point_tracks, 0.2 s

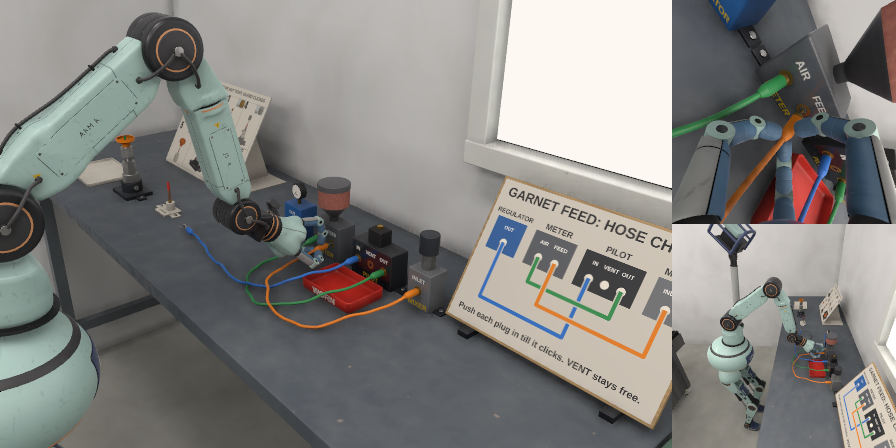R -39 61 1425, 62 33 71, 78 -17 -61, 13, tips 0 -11 133, 18 10 133, -9 5 133. Base. Camera 1533, 0 -91 -42
0: (281.1, 232.9, 1.340)
1: (312.0, 251.1, 1.435)
2: (323.1, 249.0, 1.415)
3: (0.000, -0.011, 0.133)
4: (0.018, 0.010, 0.133)
5: (-0.009, 0.005, 0.133)
base: (0.000, 0.000, 0.000)

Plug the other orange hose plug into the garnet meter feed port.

0: (282.0, 231.4, 1.339)
1: (315.0, 249.3, 1.430)
2: (321.8, 248.0, 1.418)
3: (0.000, -0.002, 0.127)
4: (0.005, 0.002, 0.125)
5: (0.003, -0.002, 0.123)
